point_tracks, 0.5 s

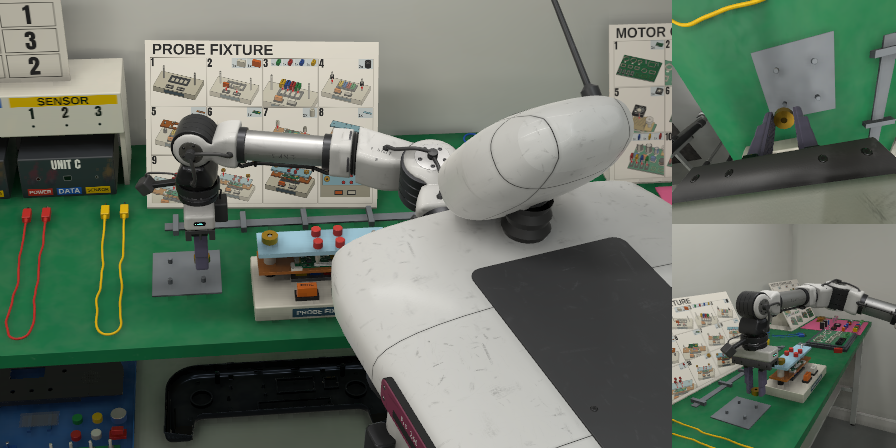R -221 52 1842, -3 80 60, -12 -59 80, 26. Camera 1205, 3 -80 -60
0: (197.5, 195.1, 1.770)
1: (201.1, 263.5, 1.823)
2: (200.4, 246.2, 1.860)

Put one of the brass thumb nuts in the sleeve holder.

0: (198.1, 199.5, 1.777)
1: (201.6, 267.0, 1.832)
2: (200.9, 250.7, 1.866)
